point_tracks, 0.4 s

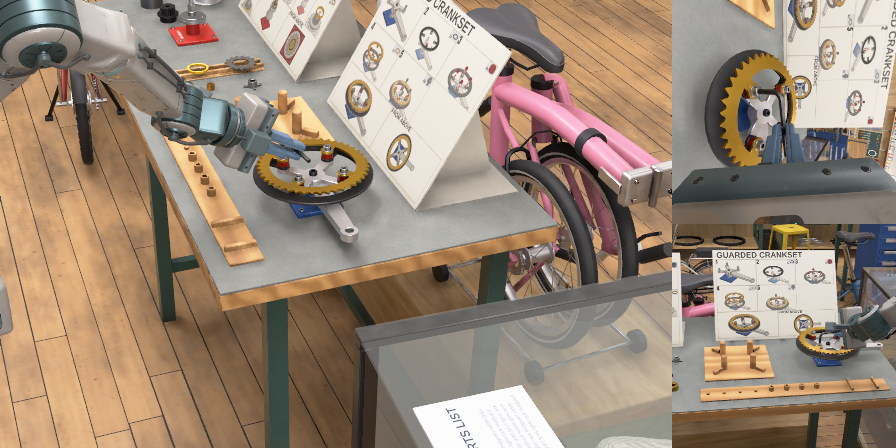R -67 -119 1783, 74 22 63, 47 -85 -25, 5. Base. Camera 985, 1 -84 -54
0: (232.7, 127.5, 1.707)
1: (289.5, 155.1, 1.786)
2: (296.8, 141.3, 1.780)
base: (0.000, 0.000, 0.000)

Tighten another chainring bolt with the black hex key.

0: (228.3, 127.1, 1.714)
1: (287.6, 155.6, 1.787)
2: (293.6, 145.0, 1.781)
